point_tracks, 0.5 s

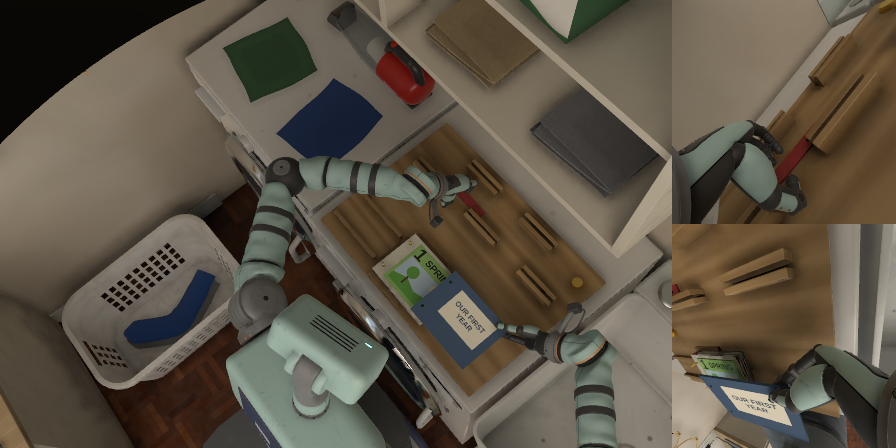R 347 219 1541, -93 -29 21, 11 33 94, 0, tips 13 32 104, 17 42 105, 5 44 105. L 289 -62 1714, 18 34 92, -85 53 -3, 20, tips 14 -17 91, 14 -62 92, 6 -36 62. Base. Camera 2485, -13 -36 -92
0: (555.3, 344.8, 1.515)
1: (499.3, 325.2, 1.532)
2: (498.4, 327.1, 1.551)
3: (0.013, 0.032, 0.104)
4: (0.017, 0.042, 0.105)
5: (0.005, 0.044, 0.105)
10: (456.6, 176.3, 1.604)
11: (450.6, 201.1, 1.714)
12: (465.0, 192.1, 1.715)
13: (0.014, -0.017, 0.091)
14: (0.014, -0.062, 0.092)
15: (0.006, -0.036, 0.062)
base: (0.000, 0.000, 0.000)

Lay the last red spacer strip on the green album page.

0: (554.9, 345.1, 1.516)
1: (499.0, 325.5, 1.533)
2: (498.1, 327.4, 1.551)
3: (0.018, 0.061, 0.089)
4: (0.016, 0.023, 0.096)
5: (0.004, 0.034, 0.100)
10: (461.2, 173.3, 1.607)
11: (455.6, 198.2, 1.717)
12: (468.9, 188.0, 1.719)
14: (0.014, -0.062, 0.091)
